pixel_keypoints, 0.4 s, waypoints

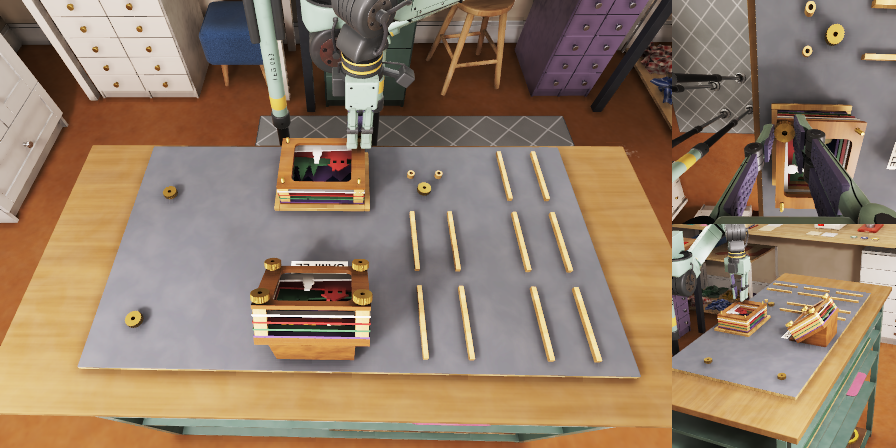R 43 -171 754, 2 53 85, 0 85 -53, 24. Base. Camera 1508, -2 -53 -85

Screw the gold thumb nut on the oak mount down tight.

R524284500523354496520373504
